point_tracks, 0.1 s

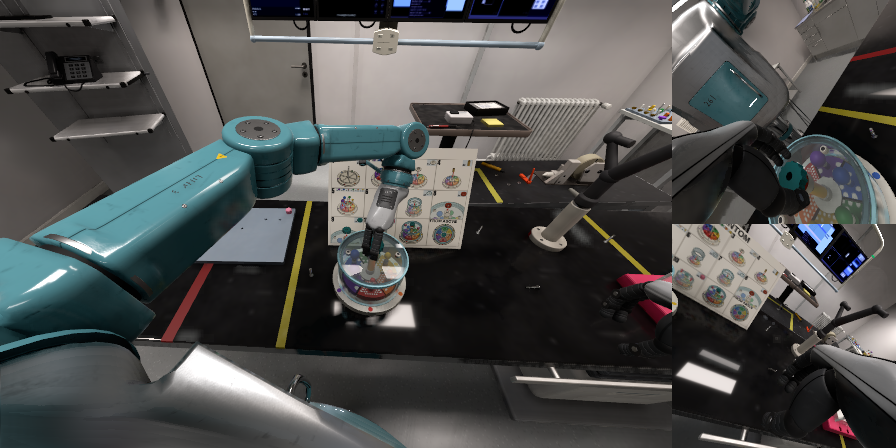R 442 164 347, -1 70 71, 39 -65 65, 40, tips 15 19 125, 21 74 125, 4 75 125. L 89 43 514, 2 72 69, 36 -65 67, 47, tips 18 -15 124, 24 -78 125, 6 -78 125. Base. Head 23 45. Camera 563, 0 -71 -71
0: (714.0, 291.2, 0.262)
1: (629.4, 348.8, 0.327)
2: (612.4, 311.2, 0.366)
3: (0.015, 0.019, 0.125)
4: (0.021, 0.074, 0.125)
5: (0.004, 0.075, 0.125)
10: (380.1, 200.5, 0.430)
11: (377.1, 231.8, 0.536)
12: (370.0, 252.7, 0.491)
13: (0.018, -0.015, 0.124)
14: (0.024, -0.078, 0.125)
15: (0.006, -0.078, 0.125)
base: (0.000, 0.000, 0.000)
head: (0.400, 0.788)

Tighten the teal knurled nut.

0: (713.7, 291.2, 0.262)
1: (629.2, 348.8, 0.327)
2: (612.2, 311.3, 0.366)
10: (375.4, 194.6, 0.424)
11: (372.5, 226.5, 0.532)
12: (366.8, 249.3, 0.483)
13: (0.015, -0.013, 0.124)
14: (0.024, -0.080, 0.125)
15: (0.006, -0.080, 0.125)
head: (0.402, 0.788)
